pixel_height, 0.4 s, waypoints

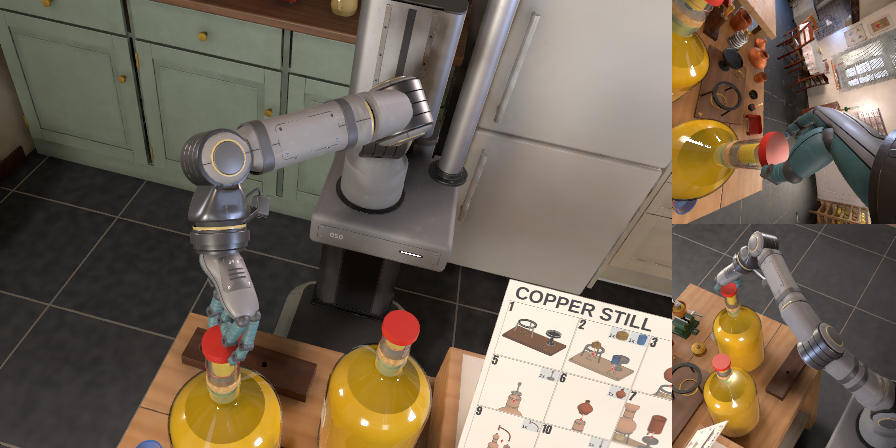R -73 577 375, -26 95 -17, 55 0 -84, 29, tips 13 10 105, 13 67 106, 5 38 53. Base. Camera 970, 8 70 71, 99 -11 0

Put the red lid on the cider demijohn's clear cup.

R222340388501500501485t501512499i501488499m500500500 B500500500
